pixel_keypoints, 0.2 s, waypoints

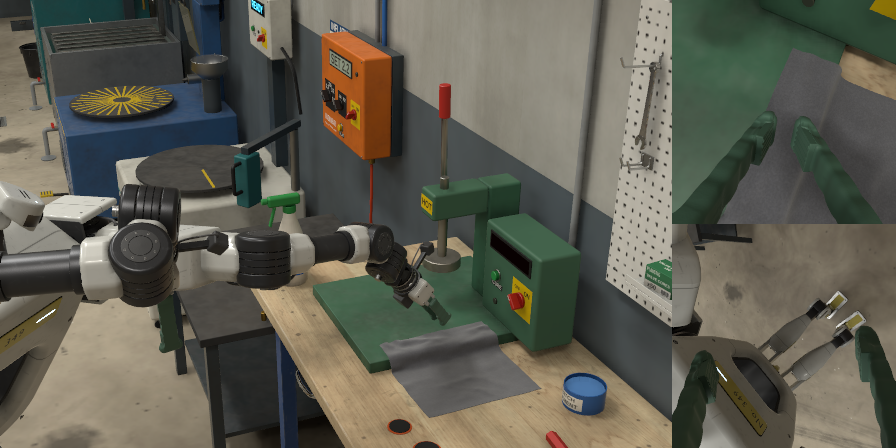R -274 125 1370, -13 56 82, 40 79 -47, 124. L 242 212 2090, 54 53 65, 58 33 -75, 15. Camera 2064, -1 -91 -42

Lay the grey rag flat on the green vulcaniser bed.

R318560500 L578597500607638500597629500
